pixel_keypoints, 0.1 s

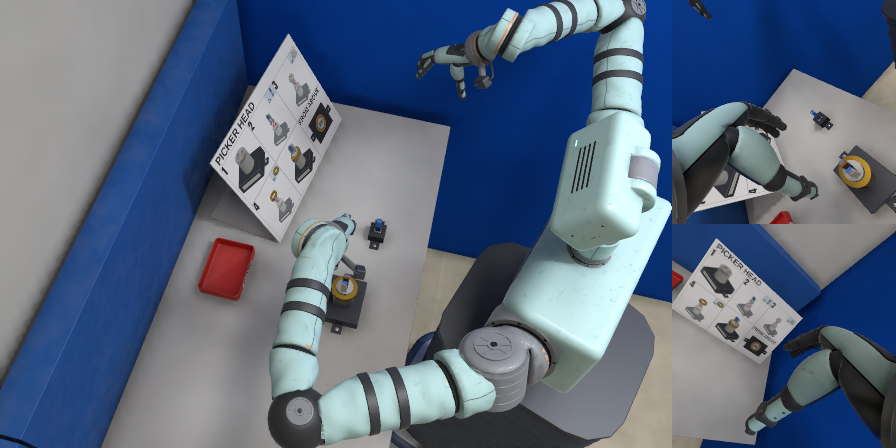R 213 -285 1283, -3 49 87, -83 -50 25, 81, tips 13 -10 103, 18 89 104, 3 90 105. L 12 47 1253, -3 49 87, -34 81 -47, 71, tips 13 2 104, 18 -81 105, 3 -82 105. Base. Camera 1397, 3 -49 -87

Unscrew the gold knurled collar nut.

R614225500 L509502523490568524521522519t500501500i500500500m500500500 B500500500
